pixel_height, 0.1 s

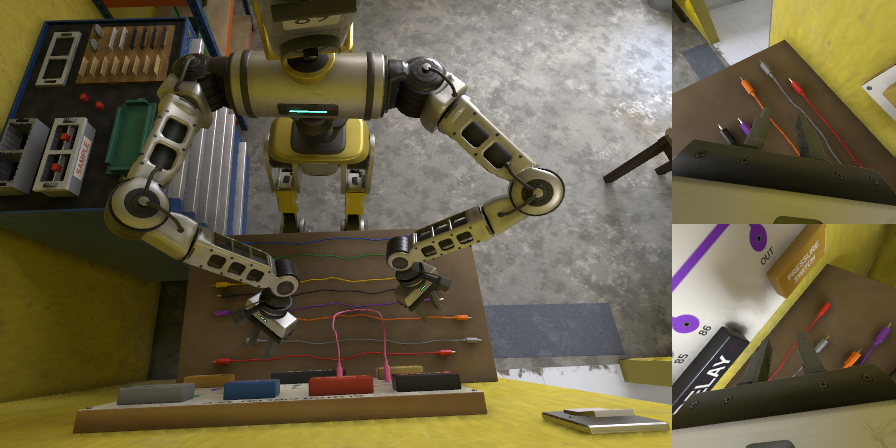R -176 821 9, -33 70 -64, -80 15 58, 36. L 241 866 94, 46 71 -54, -74 -3 -67, 36. Base. Camera 952, 0 93 36, 100 0 0

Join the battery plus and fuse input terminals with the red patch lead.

R244345110504518505504 L435305062502482498504 B500500500
